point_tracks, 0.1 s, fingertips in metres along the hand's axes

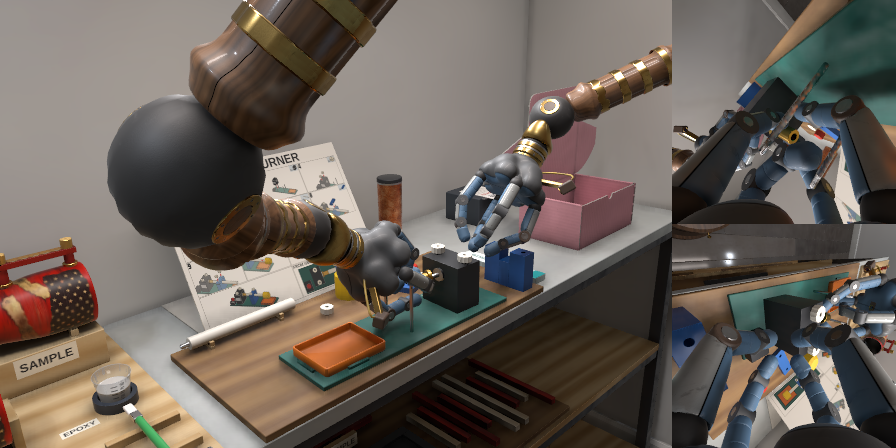R 263 31 1107, -53 83 -16, -85 -52 12, 30, tips 0 -25 179, 25 0 179, 0 25 179, -25 0 179. L 143 98 1026, 68 32 66, -38 92 -6, 0, tips 0 30 179, 9 3 178, 0 26 114, -23 -10 179. Base. Camera 515, -5 -95 -32
0: (509.6, 186.1, 1.126)
1: (489.9, 246.8, 1.103)
2: (465.9, 232.5, 1.110)
3 thumb: (0.000, -0.025, 0.179)
4 index: (0.025, 0.000, 0.179)
5 middle: (0.000, 0.025, 0.179)
6 ring: (-0.025, 0.000, 0.179)
10: (374.4, 260.9, 0.947)
11: (416.8, 286.1, 1.025)
12: (421.2, 275.2, 1.027)
13 thumb: (0.000, 0.030, 0.179)
14 index: (0.009, 0.003, 0.178)
15 middle: (0.000, 0.026, 0.114)
16 ring: (-0.023, -0.010, 0.179)
base: (0.000, 0.000, 0.000)

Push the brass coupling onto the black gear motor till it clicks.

0: (509.7, 186.1, 1.126)
1: (490.0, 246.7, 1.103)
2: (466.1, 232.5, 1.109)
6 ring: (-0.026, -0.001, 0.179)
10: (372.4, 245.3, 0.938)
11: (415.0, 272.1, 1.017)
12: (419.5, 261.1, 1.018)
14 index: (0.001, 0.001, 0.173)
15 middle: (0.000, 0.026, 0.113)
16 ring: (-0.015, -0.008, 0.176)
